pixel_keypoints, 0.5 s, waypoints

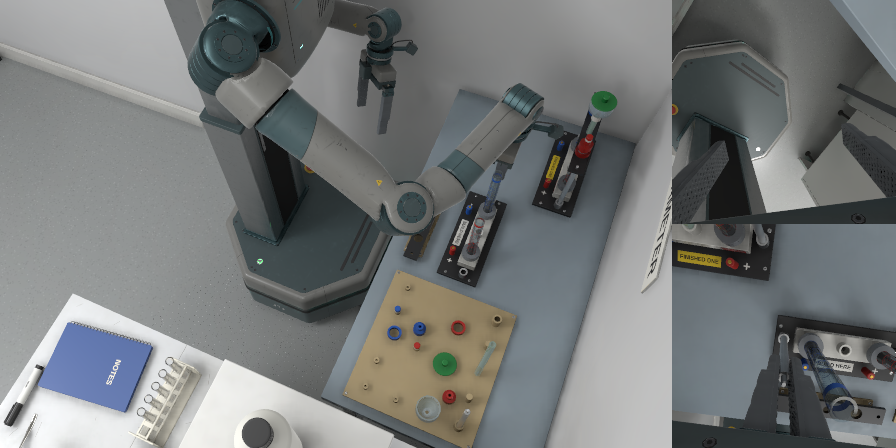R 393 -126 1573, 6 45 89, -41 83 -39, 11. L 96 -294 1788, -8 74 67, 36 65 -67, 128. Base. Camera 2309, -6 -45 -89

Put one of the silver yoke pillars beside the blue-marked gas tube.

R670383509663419507661429509 L539278500545359500524316500 B500500500
